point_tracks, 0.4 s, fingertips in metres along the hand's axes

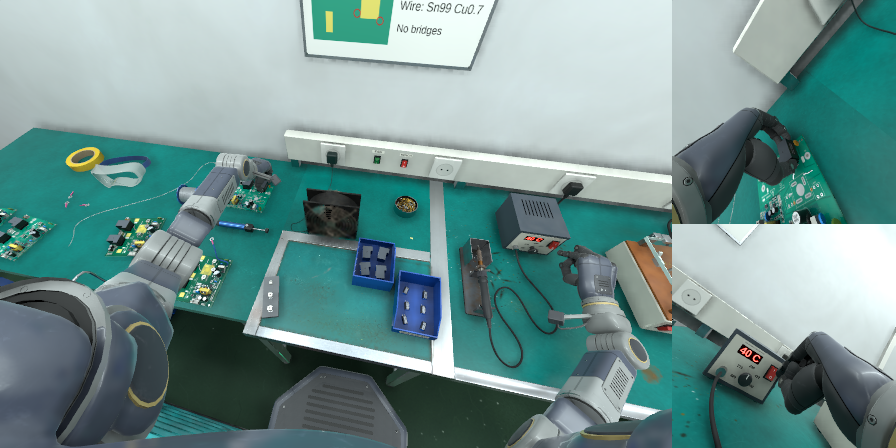R 590 80 680, 15 -32 93, 11 -93 -34, 0, tips 21 44 81, 17 49 125, 6 43 74, -10 40 66, -22 39 60. L -252 -138 912, -15 48 87, -26 82 -50, 29, tips 16 -25 124, 22 -69 125, 5 -69 125, -10 -43 56, -22 -42 51. Base. Head 10 54. Camera 680, 0 -59 -81
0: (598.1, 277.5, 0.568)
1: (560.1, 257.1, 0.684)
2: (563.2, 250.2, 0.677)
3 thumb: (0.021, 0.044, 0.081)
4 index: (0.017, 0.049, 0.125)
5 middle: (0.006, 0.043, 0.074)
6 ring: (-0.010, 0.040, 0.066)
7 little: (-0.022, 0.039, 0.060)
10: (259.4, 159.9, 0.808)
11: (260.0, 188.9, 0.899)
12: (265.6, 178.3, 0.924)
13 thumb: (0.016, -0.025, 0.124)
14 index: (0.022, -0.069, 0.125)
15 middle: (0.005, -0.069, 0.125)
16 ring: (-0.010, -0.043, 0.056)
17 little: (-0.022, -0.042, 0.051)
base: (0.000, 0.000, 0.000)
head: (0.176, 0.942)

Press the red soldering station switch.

0: (601.6, 279.9, 0.559)
1: (562.4, 259.2, 0.675)
2: (565.5, 252.3, 0.668)
4 index: (0.017, 0.048, 0.124)
5 middle: (0.006, 0.043, 0.075)
6 ring: (-0.010, 0.040, 0.067)
7 little: (-0.023, 0.038, 0.060)
10: (258.6, 158.0, 0.802)
11: (260.3, 185.6, 0.898)
12: (264.2, 178.1, 0.915)
13 thumb: (0.021, -0.063, 0.108)
14 index: (0.020, -0.047, 0.118)
15 middle: (0.006, -0.048, 0.116)
16 ring: (-0.010, -0.044, 0.056)
17 little: (-0.022, -0.041, 0.050)
